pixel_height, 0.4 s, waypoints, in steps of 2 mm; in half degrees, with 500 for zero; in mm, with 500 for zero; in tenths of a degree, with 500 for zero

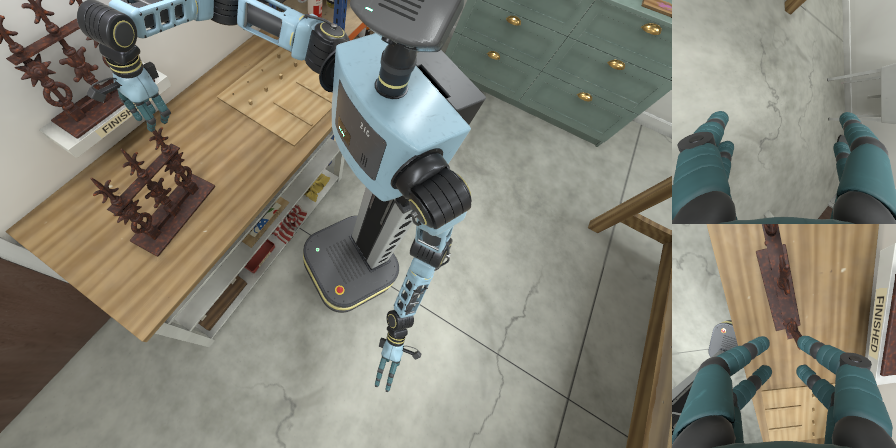R -407 615 561, -10 99 -3, -77 -6 63, 28, tips 18 -22 131, 19 22 131, -19 22 131, -19 -22 131. L 266 1209 4, -8 70 -71, -46 -66 -60, 112, tips 19 66 131, 19 -66 131, -19 -66 131, -19 66 131. Base. Camera 1827, 6 90 43, 100 -7 0

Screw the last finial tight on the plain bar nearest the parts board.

R162121614494498517501i500501500m500501500r500501499 L387371309r500500500 B500500500
